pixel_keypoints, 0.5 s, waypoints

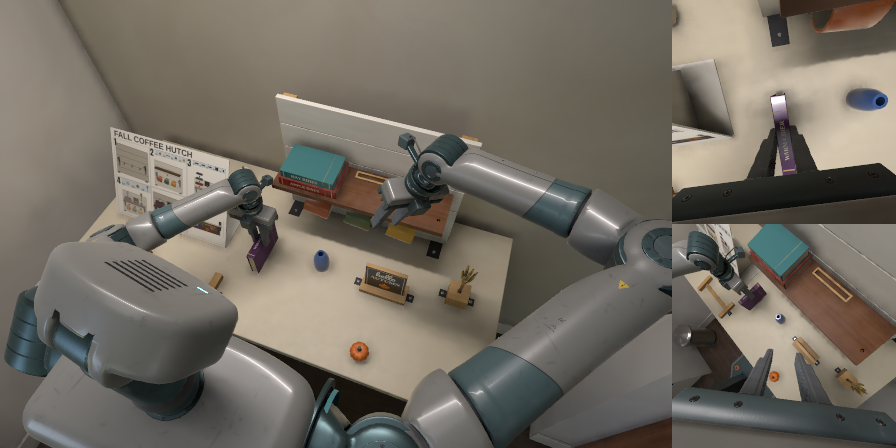R 112 -8 972, -29 40 87, 92 -14 36, 40. L -227 48 1309, 2 56 83, 93 29 -22, 23. Base. Camera 1200, -2 -56 -83

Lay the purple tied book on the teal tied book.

R574496609549542594563519598 L407482442419500463412496457 B500500500
